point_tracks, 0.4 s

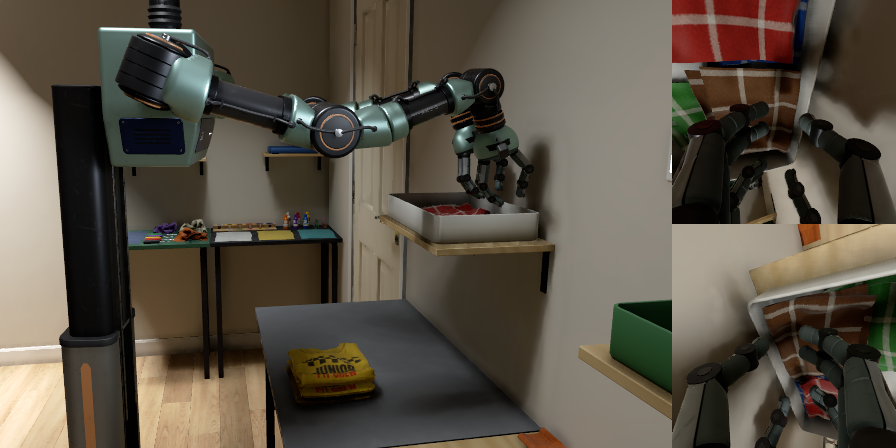R 360 -62 1243, 33 89 33, -94 31 9, 30, tips 0 -24 145, 12 23 147, -12 23 147. L 343 -81 1340, 35 93 8, 92 -36 17, 30, tips 0 24 146, 12 -23 147, -12 -23 147. Base. Camera 1413, 1 -98 -18
0: (493.6, 139.7, 1.204)
1: (519.1, 189.4, 1.241)
2: (495.8, 197.1, 1.246)
3: (0.000, -0.024, 0.145)
4: (0.012, 0.023, 0.147)
5: (-0.012, 0.023, 0.147)
10: (469.8, 136.6, 1.331)
11: (497.3, 183.1, 1.345)
12: (477.8, 190.9, 1.336)
13: (0.000, 0.024, 0.146)
14: (0.012, -0.023, 0.147)
15: (-0.012, -0.023, 0.147)
base: (0.000, 0.000, 0.000)

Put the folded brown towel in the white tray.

0: (492.8, 127.9, 1.193)
1: (516.4, 180.3, 1.227)
2: (492.6, 187.0, 1.231)
4: (0.012, 0.024, 0.147)
10: (465.5, 126.1, 1.337)
11: (490.4, 173.9, 1.352)
12: (470.6, 180.6, 1.343)
13: (0.000, 0.025, 0.146)
14: (0.012, -0.024, 0.147)
15: (-0.012, -0.024, 0.146)
